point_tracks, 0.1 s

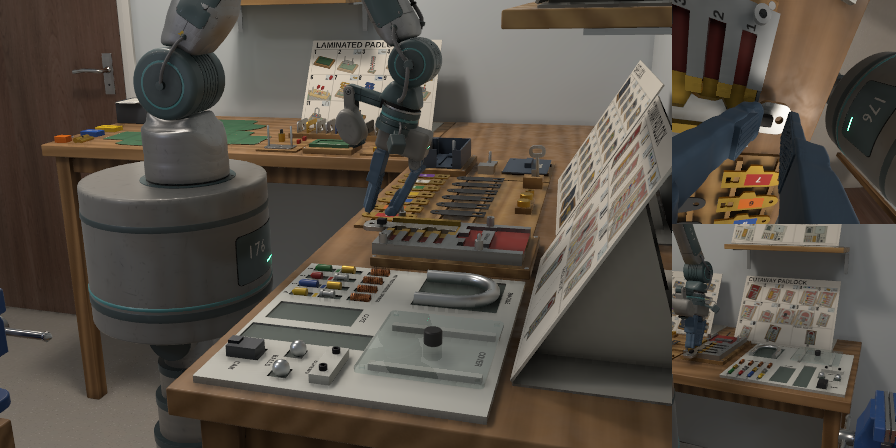R 65 -33 1331, -24 90 36, -92 -34 22, 22. Base. Camera 423, -3 -96 -29
0: (392.5, 137.2, 1.288)
1: (384.9, 207.9, 1.327)
2: (361.8, 199.6, 1.336)
base: (0.000, 0.000, 0.000)

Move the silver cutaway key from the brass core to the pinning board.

0: (392.4, 140.8, 1.290)
1: (384.8, 211.3, 1.329)
2: (361.7, 203.0, 1.338)
